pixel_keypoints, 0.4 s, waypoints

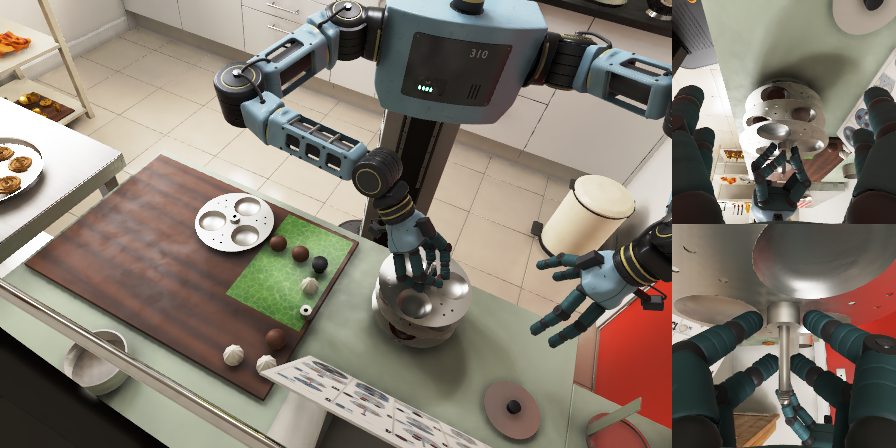R 175 98 773, 48 83 28, 64 -55 54, 28, tips 18 -23 130, 19 21 130, -19 11 127, -19 -11 127. L 351 125 707, -43 47 77, -37 69 -63, 112, tips 19 66 131, 19 -66 131, -19 -66 131, -19 66 131. Base. Camera 776, 9 -65 -76

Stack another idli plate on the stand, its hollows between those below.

R562488496583586493599558499t500498501i500506501m500513503r500487503 L779570500 B500500500
